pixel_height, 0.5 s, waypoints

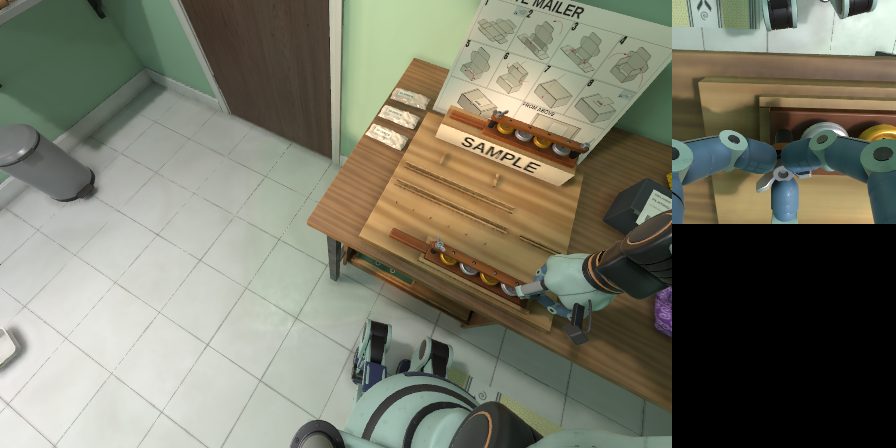R 386 540 95, 0 100 0, -54 0 84, 11, tips 0 -14 133, 9 2 134, -14 9 133. Base. Camera 615, 0 91 41, 100 0 0

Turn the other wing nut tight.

R534292075500625500489t500509495i488496490m512492491 B500500500
